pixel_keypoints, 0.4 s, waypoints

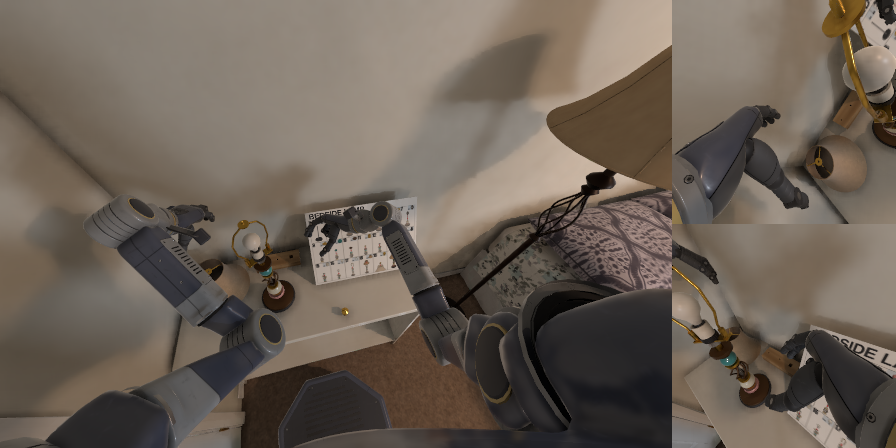R -62 58 698, -59 75 30, -55 -65 53, 70, tips 16 4 125, 24 89 126, 7 89 126, -10 41 66, -22 39 59. L -366 39 592, -25 60 76, -12 76 -64, 96, tips 15 23 117, 21 -116 118, 4 -117 120, -13 -117 116, -28 -111 98. Base. Camera 842, 0 -64 -77

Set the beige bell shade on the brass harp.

R502482500486539504473513497t500499500i500500500r500500500l500500500 L347521727359578709371531686t500500500i500499500m500500500r500499500l499497497 B500500500
